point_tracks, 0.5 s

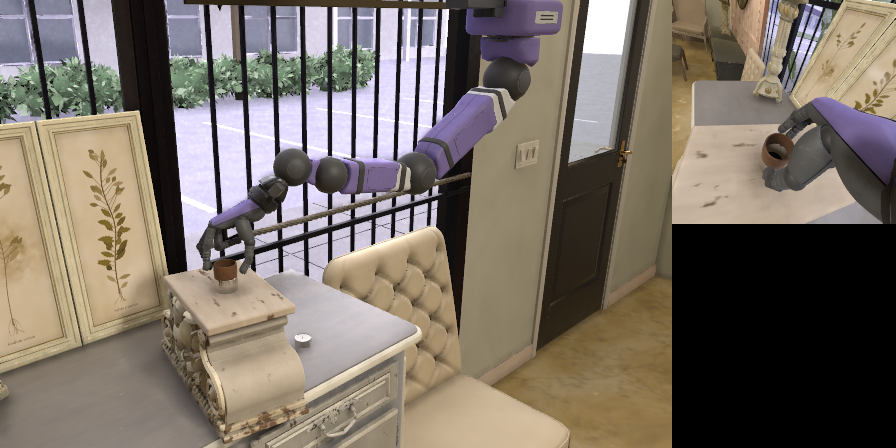R -218 80 1165, -9 100 -5, -100 -9 0, 54, tips 16 9 122, 23 80 123, 6 78 123, -8 29 66, -17 31 58. Base. Camera 703, 0 -95 -32
0: (228.8, 202.7, 1.171)
1: (241.9, 265.7, 1.165)
2: (203.9, 262.4, 1.165)
3: (0.016, 0.009, 0.122)
4: (0.023, 0.080, 0.123)
5: (0.006, 0.078, 0.123)
6: (-0.008, 0.029, 0.066)
7: (-0.017, 0.031, 0.058)
base: (0.000, 0.000, 0.000)

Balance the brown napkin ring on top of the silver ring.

0: (228.5, 197.0, 1.167)
1: (243.2, 260.3, 1.162)
2: (201.9, 256.6, 1.162)
3: (0.015, 0.009, 0.121)
4: (0.024, 0.085, 0.123)
5: (0.006, 0.085, 0.123)
6: (-0.008, 0.031, 0.076)
7: (-0.017, 0.032, 0.069)
